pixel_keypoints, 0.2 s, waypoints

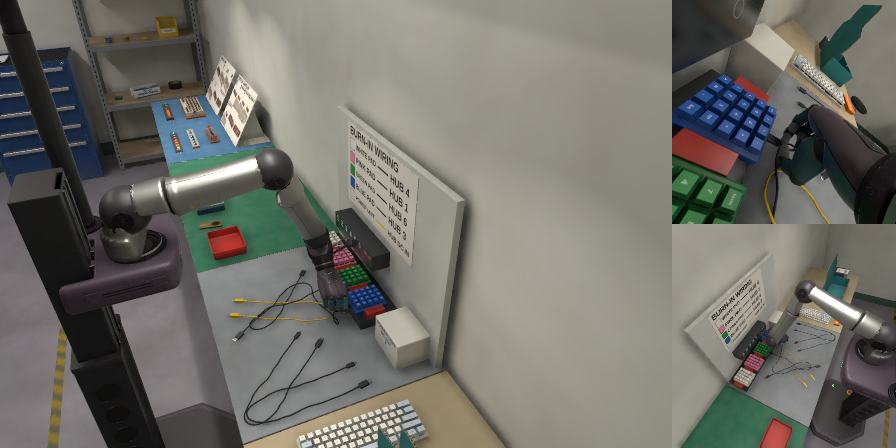R 12 261 1446, 8 88 48, 35 42 -83, 0, tips 16 39 107, 19 52 109, 6 45 62, -11 43 55, -22 42 50. Base. Camera 1838, -2 -84 -54

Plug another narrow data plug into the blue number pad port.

R502577500504623501506629501t504520486i504481484m500499500r500500500l501499501 B500500500
